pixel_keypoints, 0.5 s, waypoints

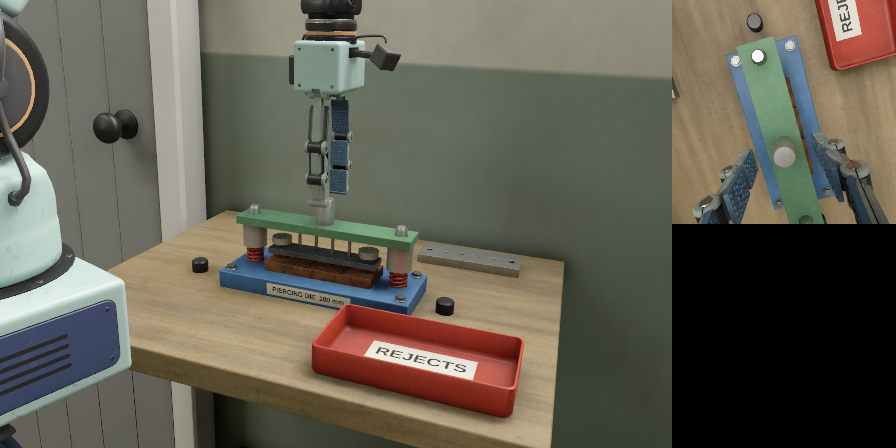R -9 -52 799, -1 95 31, -36 28 -89, 60. Base. Camera 355, 3 -95 -31

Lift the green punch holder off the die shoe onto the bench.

R489365524498485523477509525
